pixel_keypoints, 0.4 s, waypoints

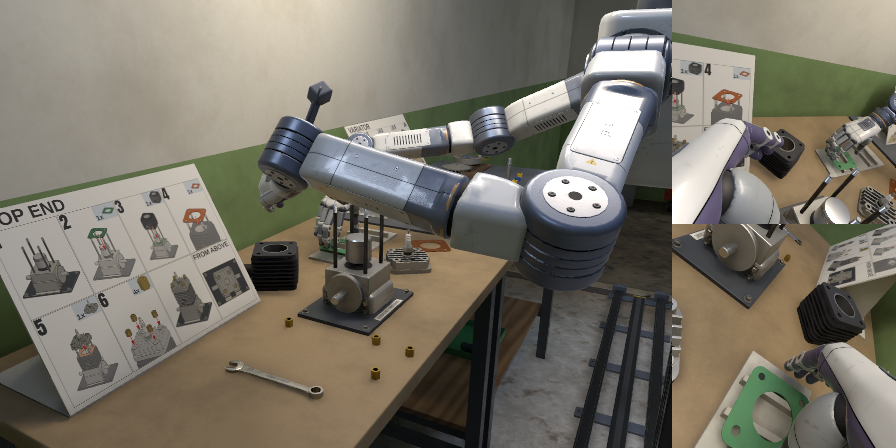R 21 31 1339, 0 96 29, -51 25 -82, 96, tips 15 -12 123, 21 106 124, 4 106 125, -13 107 122, -28 104 102. L -38 -49 895, 48 35 80, 81 17 -56, 96, tips 15 12 123, 21 -106 124, 4 -106 125, -13 -107 122, -28 -104 102. Base. Camera 469, 0 -96 -29

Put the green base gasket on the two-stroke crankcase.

R507457503519518503495539503t500500500 L433404500t500500500i500500500m500500500r500500500l500500500
